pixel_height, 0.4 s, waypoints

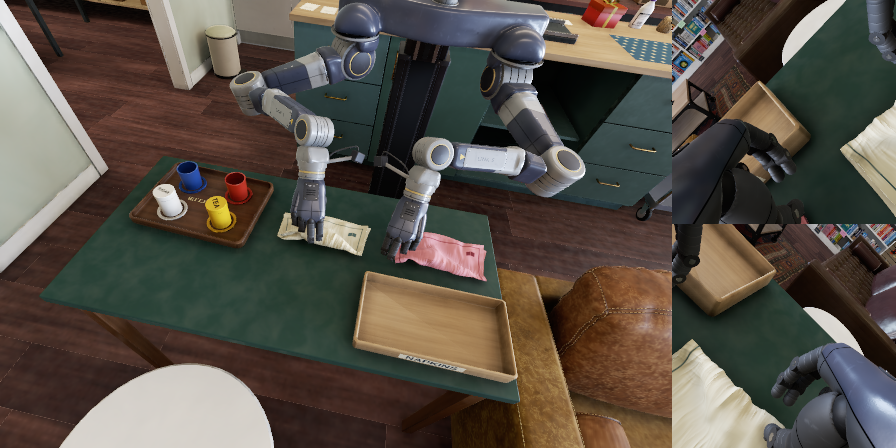R -5 604 482, 0 100 1, -2 1 -100, 24, tips 15 27 124, 24 66 125, 7 66 125, -10 41 66, -22 39 59. L 180 603 442, 1 100 1, 38 -1 92, 24, tips 15 -27 124, 24 -66 125, 6 -67 125, -10 -40 66, -21 -39 59. Base. Camera 670, 6 77 64, 100 -8 0

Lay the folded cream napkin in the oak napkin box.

R281225062500501500499t500500500i500500500m500500500r500500500l500500500 L356241064500499500501t500500500i500499500m500500500r500500500l501500500 B500500500
